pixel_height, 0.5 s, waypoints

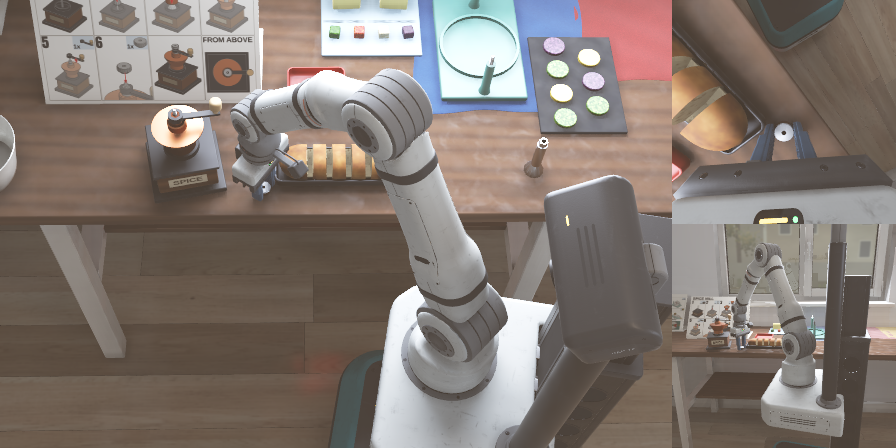R -102 1518 940, 0 100 0, -54 0 -84, 26. Base. Camera 1533, 2 87 49, 100 -2 0

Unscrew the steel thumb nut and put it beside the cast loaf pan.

R262187013500500500522 B500500500
